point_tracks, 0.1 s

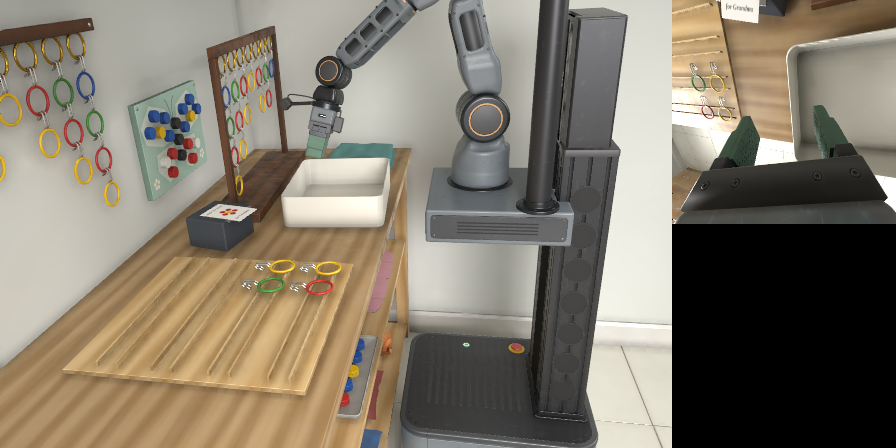R -48 -173 1358, -23 96 18, 8 -17 98, 67. Base. Camera 580, -7 -91 -40
0: (326.3, 101.1, 1.337)
1: (312.9, 151.6, 1.315)
2: (316.9, 150.1, 1.401)
base: (0.000, 0.000, 0.000)

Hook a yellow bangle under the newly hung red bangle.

0: (316.1, 110.2, 1.292)
1: (309.8, 164.2, 1.273)
2: (315.5, 161.3, 1.358)
